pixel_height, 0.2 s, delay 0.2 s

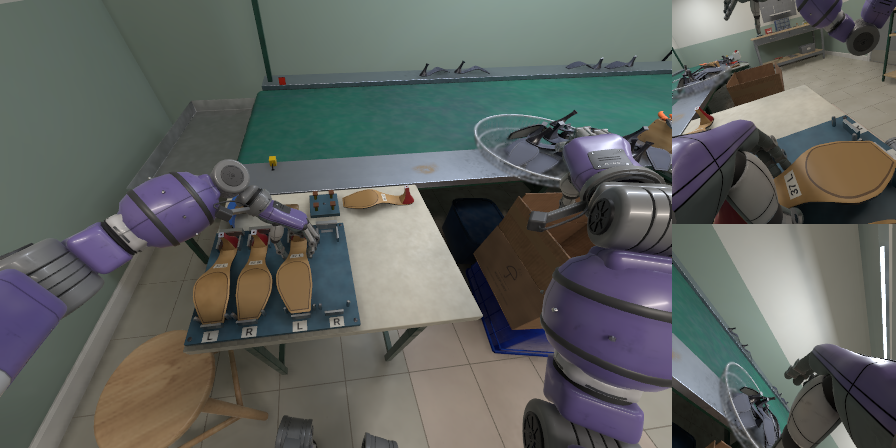R 418 257 330, 53 71 46, 7 -58 81, 96, tips 15 -12 123, 21 106 124, 4 106 125, -13 107 122. L -94 464 296, 9 94 -33, -99 5 -13, 43, tips 14 -18 124, 24 -76 125, 6 -75 125, -11 -43 56. Base. Head 10 50. Camera 510, 0 77 64, 100 0 0

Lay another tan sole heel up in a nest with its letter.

R564175253 L297255035500500500486t502489498i500507499m500505499r500500500 B500500500 E500500
